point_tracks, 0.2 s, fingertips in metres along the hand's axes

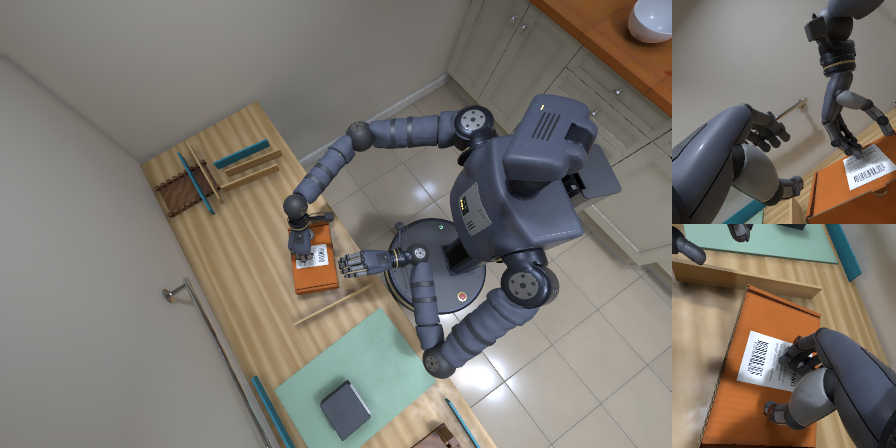R -88 75 1126, 16 12 98, -13 99 -10, 52, tips 15 15 124, 20 80 126, 4 83 126, -12 80 122, -27 82 110. L 38 128 1028, -78 32 54, 60 16 78, 47, tips 15 -16 124, 21 -78 125, 4 -78 125, -12 -79 122, -28 -81 109. Base. Camera 1995, -5 -31 -95
0: (301.2, 242.3, 1.008)
1: (311.5, 234.3, 1.129)
2: (308.8, 254.5, 1.122)
3 thumb: (0.015, 0.015, 0.124)
4 index: (0.020, 0.080, 0.126)
5 middle: (0.004, 0.083, 0.126)
6 ring: (-0.012, 0.080, 0.122)
7 little: (-0.027, 0.082, 0.110)
10: (378.6, 252.7, 0.963)
11: (352.6, 263.4, 1.054)
12: (340.7, 262.2, 1.002)
13 thumb: (0.015, -0.016, 0.124)
14 index: (0.021, -0.078, 0.125)
15 middle: (0.004, -0.078, 0.125)
16 ring: (-0.012, -0.079, 0.122)
17 little: (-0.028, -0.081, 0.109)
base: (0.000, 0.000, 0.000)

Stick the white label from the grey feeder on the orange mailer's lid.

0: (306.8, 239.6, 1.011)
1: (316.6, 232.1, 1.132)
2: (313.9, 251.9, 1.125)
4 index: (0.021, 0.080, 0.126)
5 middle: (0.004, 0.080, 0.125)
10: (382.5, 266.7, 0.944)
11: (356.4, 276.4, 1.037)
12: (343.0, 275.9, 0.979)
13 thumb: (0.015, -0.011, 0.124)
14 index: (0.022, -0.082, 0.125)
15 middle: (0.004, -0.082, 0.125)
16 ring: (-0.012, -0.083, 0.122)
17 little: (-0.028, -0.085, 0.109)
